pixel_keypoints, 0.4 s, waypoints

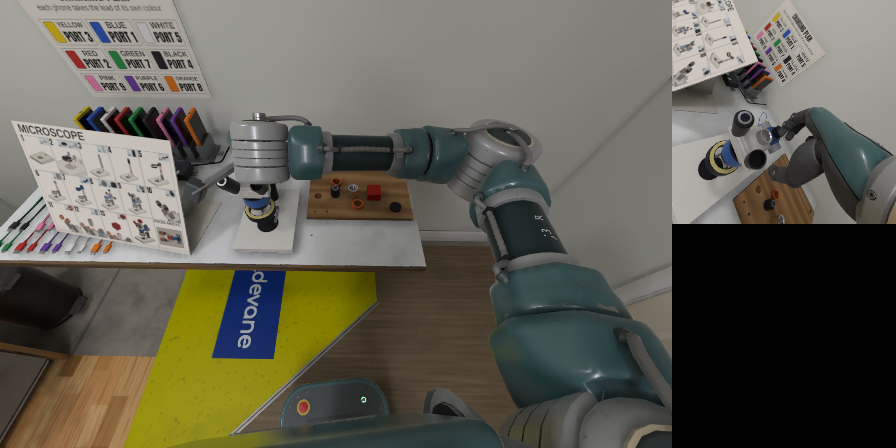R -164 -122 528, 1 22 97, -56 -80 19, 49, tips 15 15 124, 24 79 126, 7 78 125, -10 40 62, -22 40 56. Base. Head -6 55. Camera 619, 0 -58 -82

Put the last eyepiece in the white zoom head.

R472348749486419675467394689t500500500i500500500m500500500r500500503l500500502 B500500500
